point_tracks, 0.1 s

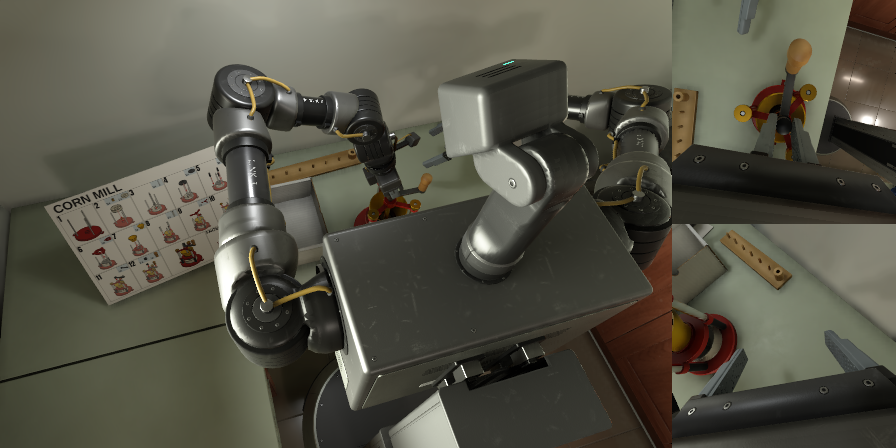R 267 -215 1274, -62 25 74, 24 -84 49, 108. L 139 -86 1109, 31 39 87, 27 84 -47, 21. Base. Camera 1128, 2 -50 -87
0: (465.7, 129.1, 1.185)
1: (426.8, 164.2, 1.243)
2: (433.3, 129.7, 1.305)
10: (381.0, 162.9, 1.005)
11: (394.5, 194.5, 1.099)
12: (389.0, 181.1, 1.119)
base: (0.000, 0.000, 0.000)

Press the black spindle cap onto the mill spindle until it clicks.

10: (380.7, 165.0, 1.011)
11: (393.3, 194.5, 1.108)
12: (389.3, 184.7, 1.122)
